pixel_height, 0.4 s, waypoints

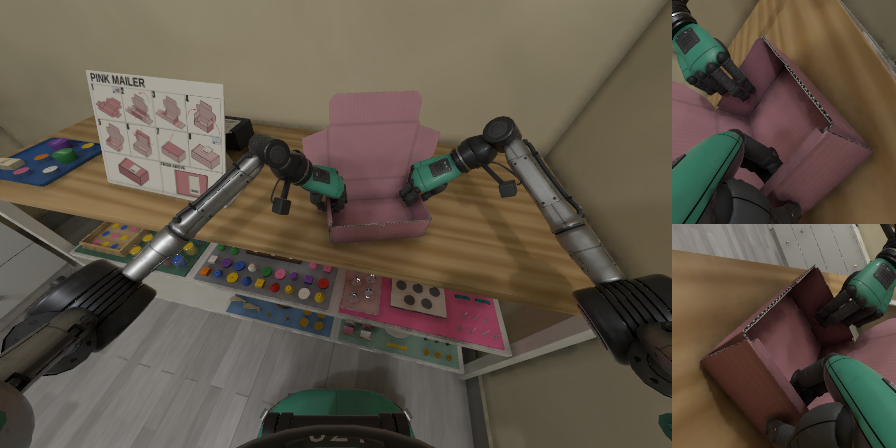R 210 400 438, -4 95 32, -98 2 -20, 3, tips 20 43 122, 22 62 124, 5 60 125, -10 44 56, -22 42 51. L -19 402 411, -3 96 29, -100 -1 -9, 4, tips 16 -38 123, 23 -57 123, 8 -57 124, -10 -43 57, -22 -42 52. Base. Head 0 41. Camera 441, 0 75 66, 100 0 0

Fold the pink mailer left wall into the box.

R414205022492515496497t502511496i500501500m501491496r500500500l500500500 L328211024499500502496t501491497i501500500m499505498r500500499l500500499 B500500500 E499500
